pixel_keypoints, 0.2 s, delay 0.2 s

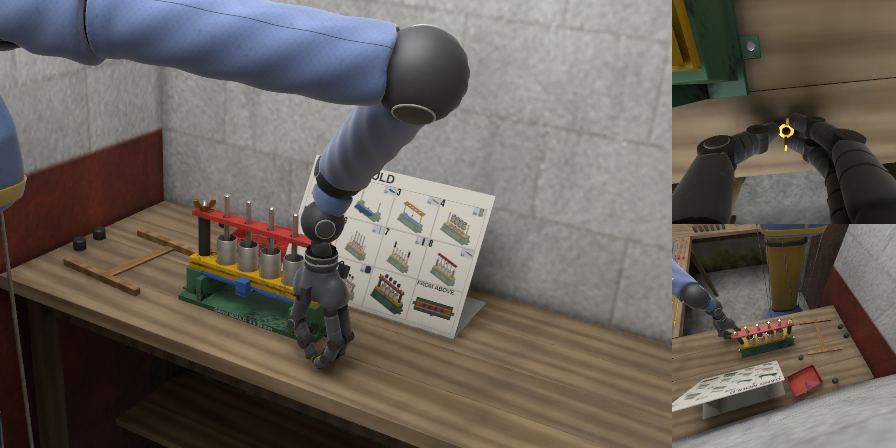R -33 239 1581, -4 92 38, 79 26 -56, 9, tips 0 -17 176, 15 14 178, -15 15 177. Base. Camera 860, 6 -92 -39

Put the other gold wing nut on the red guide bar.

R485541484479627483487632485t500504499i500496499m500497499
